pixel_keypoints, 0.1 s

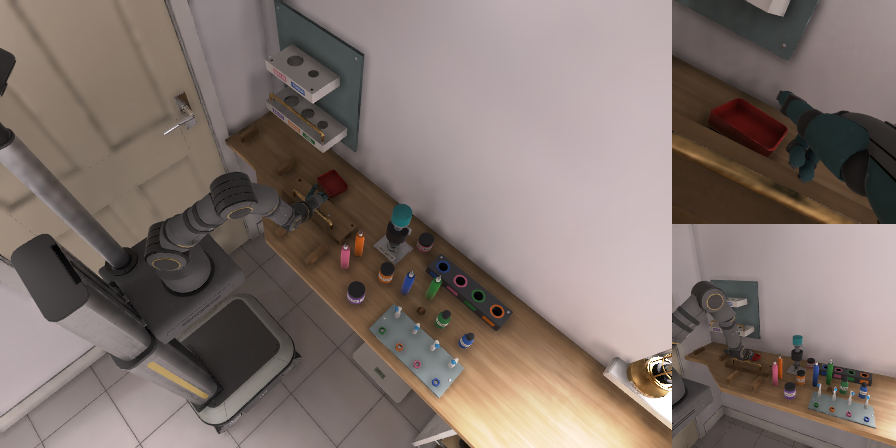R -76 -66 1395, -6 13 99, 79 -60 13, 0, tips 54 80 67, 19 51 76, 4 52 81. Base. Camera 1223, 1 -52 -86

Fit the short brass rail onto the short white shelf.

R475464520472478518479469519t499500500i500499498m500498497
